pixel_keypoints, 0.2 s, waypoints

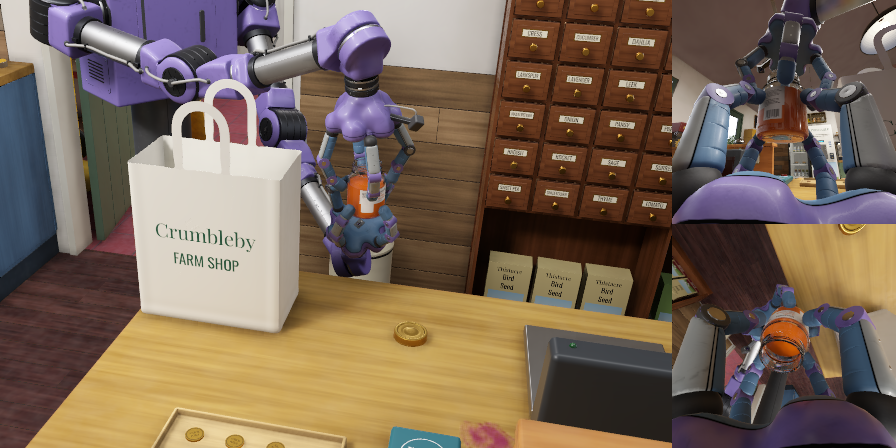R 58 -86 1330, 7 81 58, -98 15 -9, 76, tips 0 -48 179, 48 0 179, 0 48 179, -47 0 178. L 55 -51 1353, 7 -47 -88, -74 -62 27, 71, tips 0 44 179, 46 -2 179, 0 -47 178, -42 0 177. Camera 732, 4 -90 -44

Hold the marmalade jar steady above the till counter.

R527346500559424501499437499t500490500i509500499m500510499r489500500 L522501500513439498543476501t500468484i456502477m500545477r540500478
